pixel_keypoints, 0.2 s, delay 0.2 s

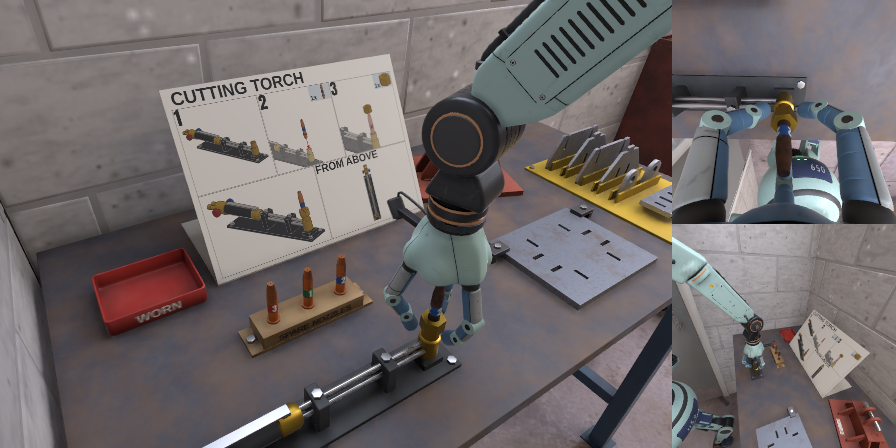R 119 117 562, -3 82 58, 100 -1 6, 37, tips 0 -26 146, 23 13 147, -23 13 147. Base. Camera 497, 2 -82 -58

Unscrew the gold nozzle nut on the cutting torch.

R612526501575643501616641501t500505500i496498500m504497500
